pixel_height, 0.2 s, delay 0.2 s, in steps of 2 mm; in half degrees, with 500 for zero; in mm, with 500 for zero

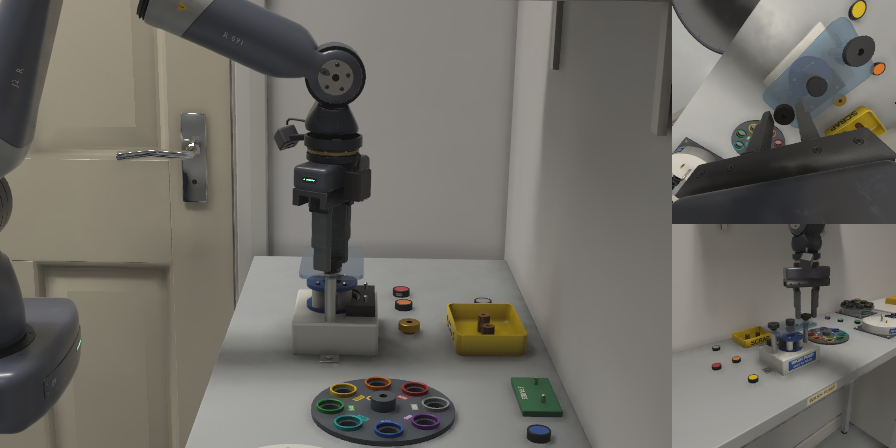R -3 362 1183, -1 100 -1, 48 1 88, 33. Camera 1340, 0 26 97, 100 -1 0

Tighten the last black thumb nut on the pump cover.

R330255489500565499490
